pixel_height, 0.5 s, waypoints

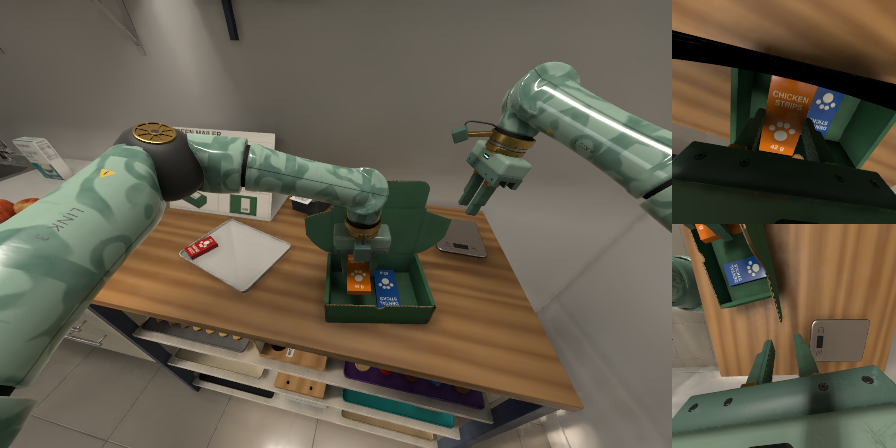R 289 274 405, -15 99 1, 3 0 100, 27. L 52 410 337, 0 100 -1, 100 0 -3, 50. Base. Head 11 39. Camera 504, 0 63 78, 100 0 0

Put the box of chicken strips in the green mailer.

R468204230 L355285023501499500515 B500500500 E499500
